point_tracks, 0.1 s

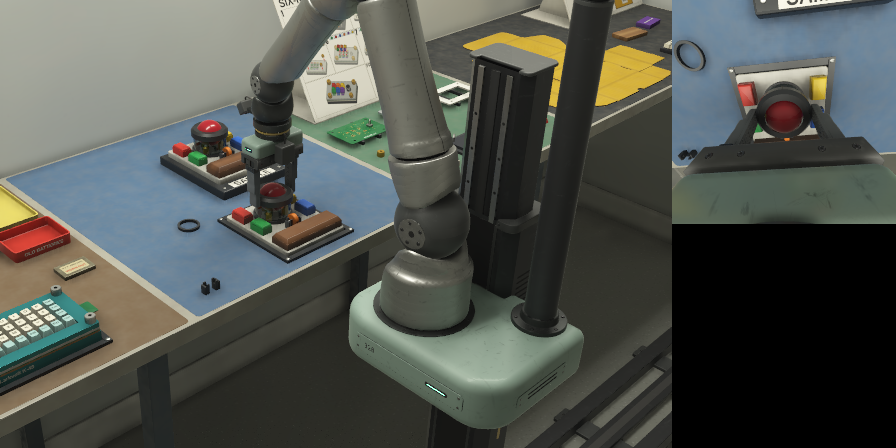R -119 -59 1737, -3 86 50, 72 -33 61, 76. Base. Camera 883, 3 -86 -50
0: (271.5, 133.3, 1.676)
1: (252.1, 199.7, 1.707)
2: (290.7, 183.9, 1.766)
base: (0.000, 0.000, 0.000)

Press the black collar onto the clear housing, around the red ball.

0: (271.5, 133.8, 1.677)
1: (249.1, 201.5, 1.703)
2: (293.5, 183.1, 1.771)
